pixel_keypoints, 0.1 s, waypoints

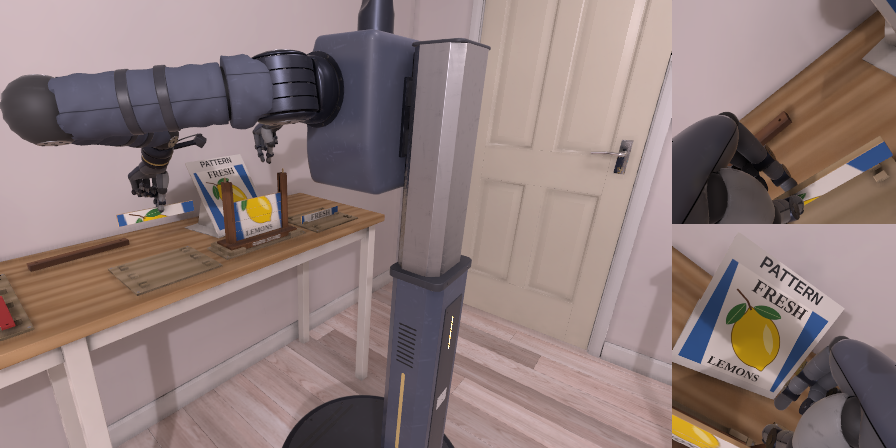R -214 -199 1117, 0 93 37, -70 -26 66, 6, tips 15 32 124, 15 62 126, 6 44 74, -10 41 66, -21 39 60. L -460 -47 955, -3 94 33, 74 24 -63, 0, tips 15 -37 125, 16 -54 126, 7 -43 71, -10 -41 63, -21 -39 57. Base. Camera 435, 2 -95 -33

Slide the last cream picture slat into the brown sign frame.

R447339548452398548447396547t500500500i500499500m500500500r500500500l499500500 L323358479331431479328429480t500496500i501504499m500500500r500500500l500500501 B500500500
